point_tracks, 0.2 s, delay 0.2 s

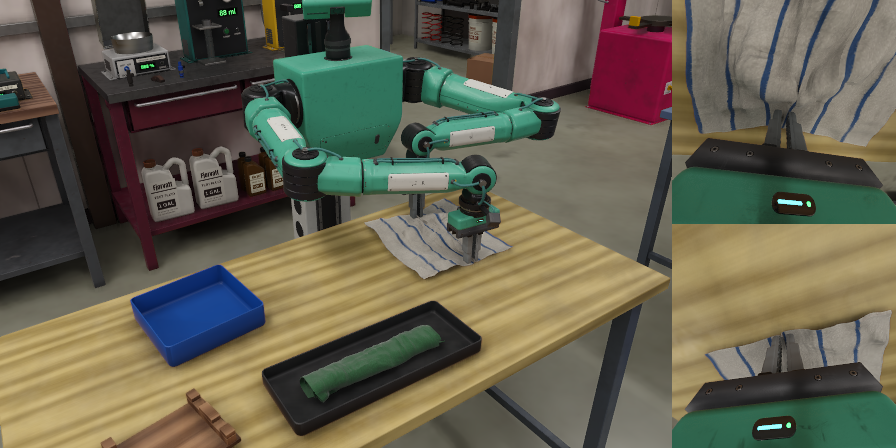R 315 76 1346, 5 88 47, -92 23 -33, 8. L 217 -31 1550, 4 88 47, -91 23 -35, 9. Base. Camera 736, -4 -88 -48
0: (473.1, 209.8, 1.289)
1: (474.7, 254.0, 1.351)
2: (464.5, 256.9, 1.341)
10: (416.5, 170.5, 1.494)
11: (410.9, 212.8, 1.546)
12: (420.0, 210.5, 1.555)
base: (0.000, 0.000, 0.000)

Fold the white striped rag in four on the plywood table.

0: (474.3, 210.6, 1.291)
1: (474.9, 254.9, 1.352)
2: (466.6, 257.4, 1.345)
10: (417.6, 171.3, 1.496)
11: (413.4, 213.1, 1.549)
12: (419.8, 211.5, 1.556)
